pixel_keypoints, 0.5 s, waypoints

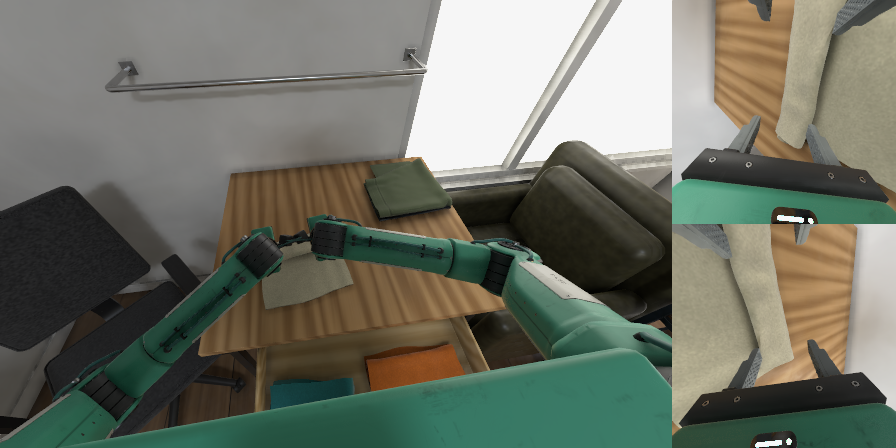R -58 36 758, -21 2 98, -22 -97 -3, 68. L -184 65 732, -15 1 99, 21 98 2, 68. Base. Head -9 49. Camera 1475, 0 -66 -75

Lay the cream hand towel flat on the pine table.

R481499532481538503475503536 L427519532437557501432519535 B500500500 E500500
